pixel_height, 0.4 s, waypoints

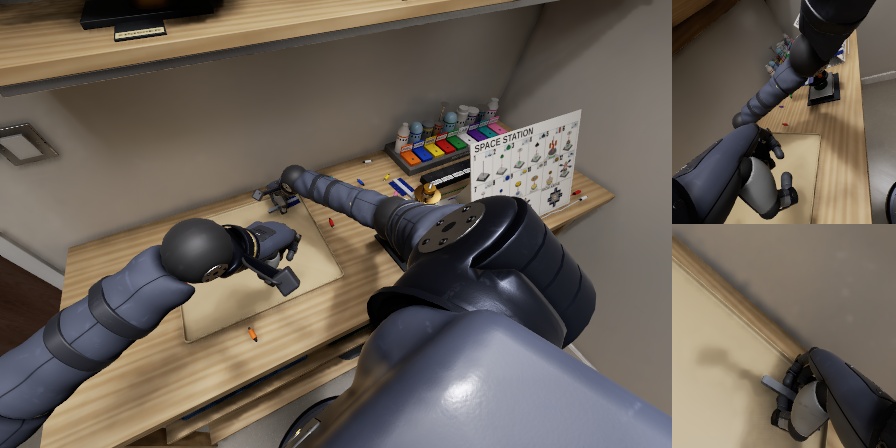R -191 691 622, -6 100 -4, -57 0 82, 6, tips 18 31 107, 18 61 108, 6 43 74, -9 40 66, -21 39 60. L -97 457 262, 0 100 1, -42 1 -91, 10, tips 18 -29 106, 18 -65 108, 7 -43 74, -10 -40 66, -21 -40 59. Base. Head -51 51. Camera 695, 0 78 63, 100 0 0

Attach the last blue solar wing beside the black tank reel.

R278208000500500499495t500503500i501495499m500500499r500500500l500500500 L284266238499499500501t500500500m500500499r500500500l500500498 B500500501
